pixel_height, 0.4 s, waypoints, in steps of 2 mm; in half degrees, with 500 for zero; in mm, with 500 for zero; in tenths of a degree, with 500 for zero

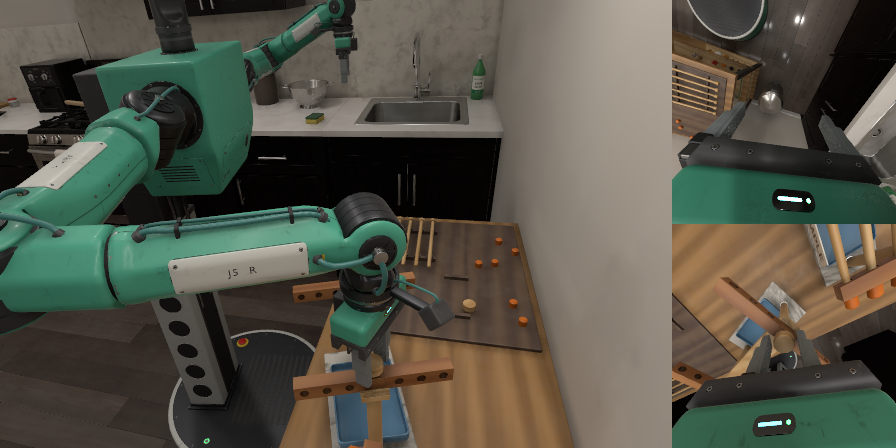R 16 441 374, 0 100 0, -54 0 -84, 38. L 12 265 1442, 0 100 0, 8 0 100, 110. Base. Camera 1504, -4 51 86, 100 8 0

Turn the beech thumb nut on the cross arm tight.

R372363531500450500462 L345074620500500500500 B500500500
